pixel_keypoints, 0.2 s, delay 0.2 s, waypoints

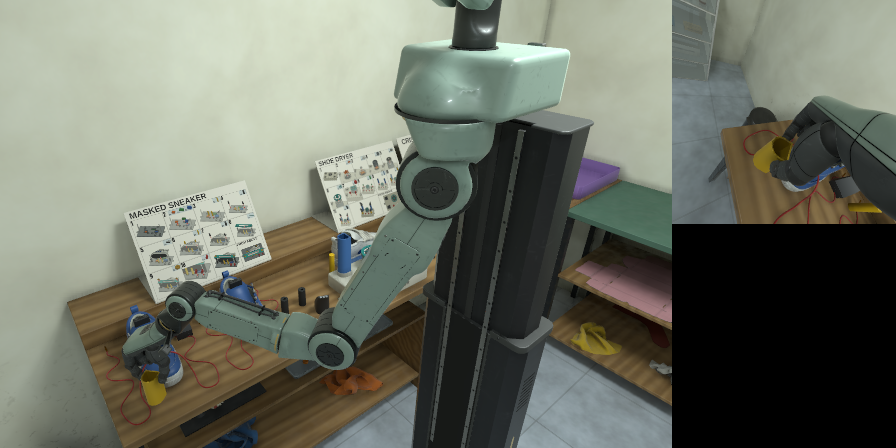R -450 370 1101, 0 88 48, -99 -8 15, 19, tips 20 29 148, 21 81 150, 8 54 76, -13 52 67. Base. Camera 952, -1 -88 -47

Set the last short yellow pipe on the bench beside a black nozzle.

R315639499330697499321695497t502519495i503481495m500500500r500500500 B500500500
